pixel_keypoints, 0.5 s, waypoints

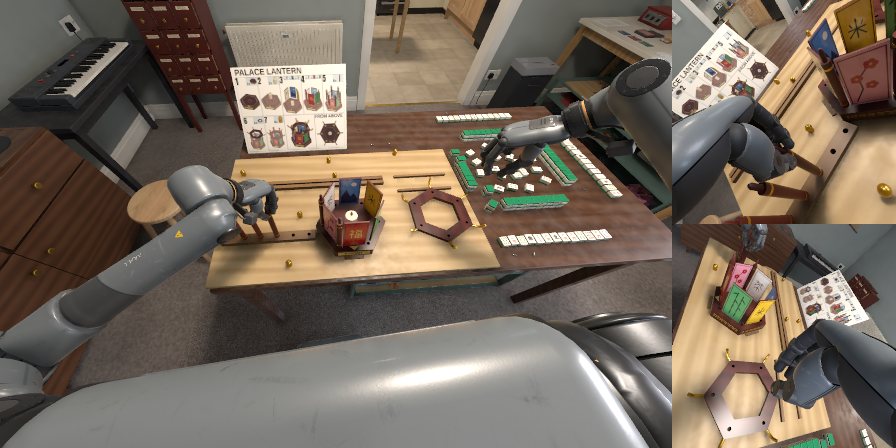R 380 -128 530, 0 52 85, -90 -38 23, 11, tips 17 33 123, 25 60 125, 6 60 124, -13 40 67. L -182 -30 598, 0 53 85, -37 79 -49, 7, tips 17 -36 124, 25 -58 125, 6 -60 125, -13 -41 65. Base. Head -8 58. Camera 646, 0 -54 -84

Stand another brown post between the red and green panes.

R696350500663420501653416498t500500500i500499500m500499500r500500500 L411416431426472445429464440t501485495i500506498m500510496r500500494 B500500500
